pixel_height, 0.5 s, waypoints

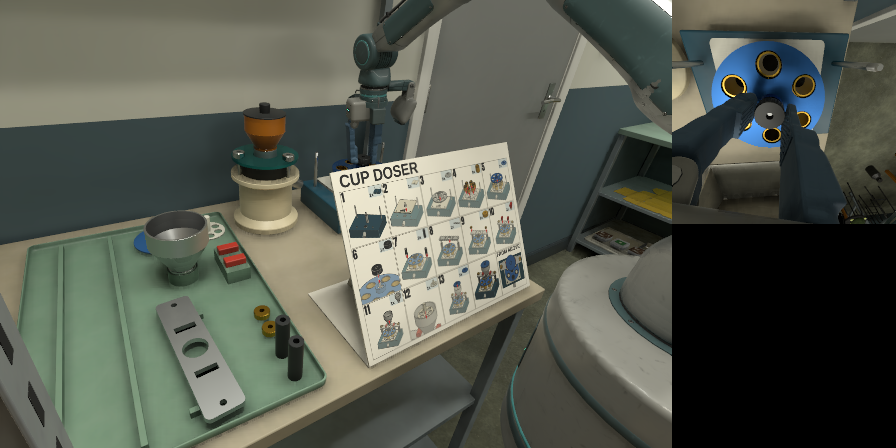R 113 337 919, 8 100 2, 96 -8 28, 35. Base. Camera 483, 4 50 86, 100 -8 0

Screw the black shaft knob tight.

R369158145500554500465 B500500500
